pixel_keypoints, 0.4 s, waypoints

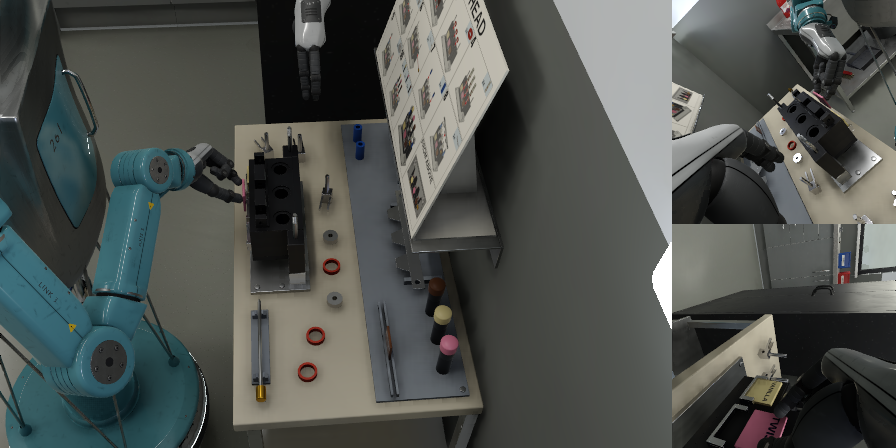R -173 -64 1270, 67 44 60, -8 -76 64, 14, tips 15 25 125, 16 64 126, 7 45 64. L -52 -277 1345, -2 64 77, -9 -77 63, 96, tips 15 12 123, 21 -106 124, 4 -106 125. Base. Camera 1075, 2 -64 -77

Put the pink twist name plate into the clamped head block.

R345394502400450504400438497t500507498i500494499m500500502 L470189500 B500500500
